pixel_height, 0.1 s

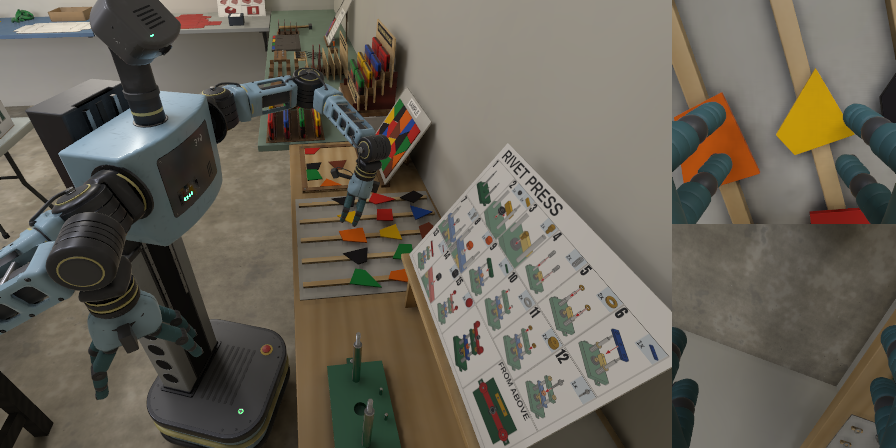R -281 518 318, -1 100 0, 86 1 50, 112, tips 19 -66 131, 19 66 131, -19 66 131, -19 -66 131. L 43 694 913, -24 97 5, 18 -1 98, 69, tips 18 43 131, 19 -42 131, -19 -42 131, -19 43 131. Base. Camera 747, 0 63 78, 100 0 0

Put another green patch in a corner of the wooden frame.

R147359228500500500500r500500500 L357222051499498500501t500500500i500500500m500500500r500500500 B500500500
